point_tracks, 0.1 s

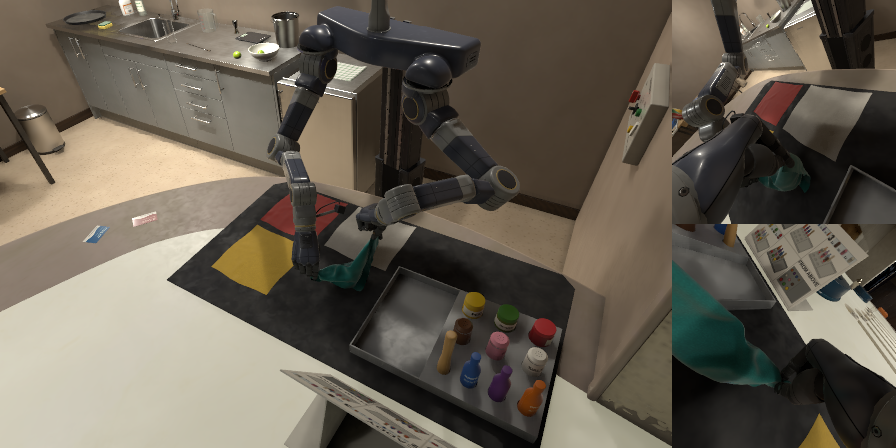R -63 147 1224, 4 76 65, 5 65 -76, 0, tips 14 39 125, 17 53 126, 7 45 63, -10 43 56, -22 41 51. L 113 32 1159, 4 73 68, 49 58 -65, 0, tips 7 -51 122, 19 -37 120, 6 -46 63, -10 -43 56, -22 -42 51. Base. Camera 989, -4 -74 -67
0: (310.0, 243.4, 1.146)
1: (313.3, 270.7, 1.232)
2: (313.4, 275.8, 1.217)
3: (0.014, 0.039, 0.125)
4: (0.017, 0.053, 0.126)
5: (0.007, 0.045, 0.063)
6: (-0.010, 0.043, 0.056)
7: (-0.022, 0.041, 0.051)
10: (377.4, 201.2, 1.077)
11: (378.0, 236.6, 1.152)
12: (374.0, 232.3, 1.165)
13: (0.007, -0.051, 0.122)
14: (0.019, -0.037, 0.120)
15: (0.006, -0.046, 0.063)
16: (-0.010, -0.043, 0.056)
17: (-0.022, -0.042, 0.051)
base: (0.000, 0.000, 0.000)

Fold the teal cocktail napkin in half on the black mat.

0: (306.4, 239.8, 1.131)
1: (309.3, 268.0, 1.216)
2: (309.5, 273.1, 1.201)
3: (0.017, 0.065, 0.115)
4: (0.020, 0.029, 0.115)
7: (-0.021, 0.041, 0.051)
10: (377.4, 201.2, 1.077)
11: (378.0, 236.6, 1.152)
12: (373.9, 232.3, 1.165)
13: (0.017, -0.067, 0.116)
14: (0.021, -0.027, 0.114)
15: (0.006, -0.045, 0.063)
16: (-0.010, -0.044, 0.056)
